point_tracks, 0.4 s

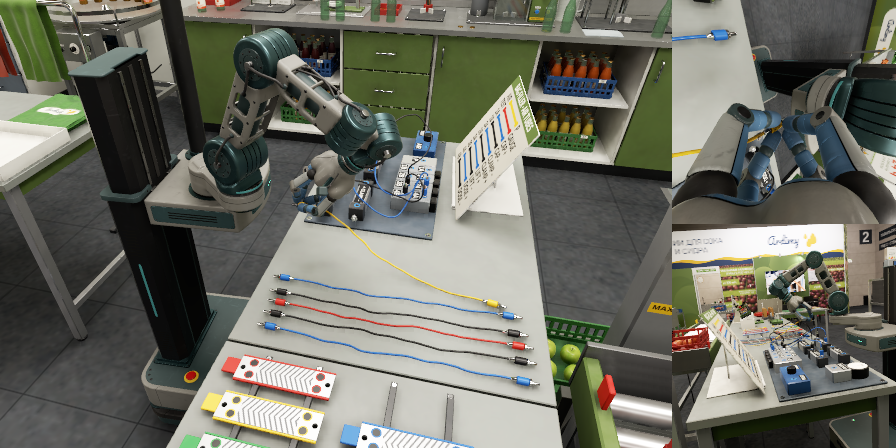R -78 -58 1081, -64 43 63, -20 -89 40, 10, tips 0 -19 156, 11 0 153, 0 10 153, -19 0 156. Base. Camera 1584, -1 -81 -59
0: (334.6, 171.9, 1.006)
1: (302.2, 203.5, 1.075)
2: (300.0, 192.2, 1.087)
3: (0.000, -0.019, 0.156)
4: (0.011, 0.000, 0.153)
5: (0.000, 0.010, 0.153)
6: (-0.019, 0.000, 0.156)
base: (0.000, 0.000, 0.000)

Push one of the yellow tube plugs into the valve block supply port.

0: (340.3, 124.1, 1.050)
1: (324.5, 165.7, 1.128)
2: (323.1, 159.9, 1.140)
3: (0.000, -0.008, 0.152)
4: (0.002, 0.000, 0.148)
5: (0.000, 0.001, 0.148)
6: (-0.003, 0.000, 0.148)
